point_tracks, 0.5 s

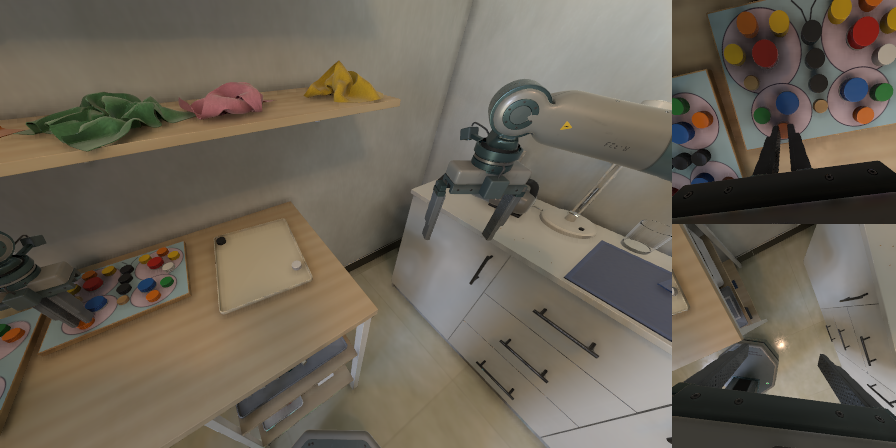R 277 21 510, 0 76 65, 100 1 -1, 128. L -640 237 560, 0 76 65, 89 -30 36, 14. Base. Camera 586, 0 -76 -65
0: (478.5, 186.3, 0.432)
1: (424.1, 231.8, 0.510)
2: (489.4, 232.4, 0.509)
10: (38.0, 290.7, 0.482)
11: (87.9, 314.7, 0.566)
12: (70.2, 320.9, 0.554)
base: (0.000, 0.000, 0.000)

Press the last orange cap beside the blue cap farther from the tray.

0: (476.8, 185.5, 0.433)
1: (422.8, 231.3, 0.511)
2: (488.2, 231.7, 0.509)
10: (51.8, 280.1, 0.479)
11: (100.3, 305.3, 0.564)
12: (82.5, 312.5, 0.550)
base: (0.000, 0.000, -0.001)
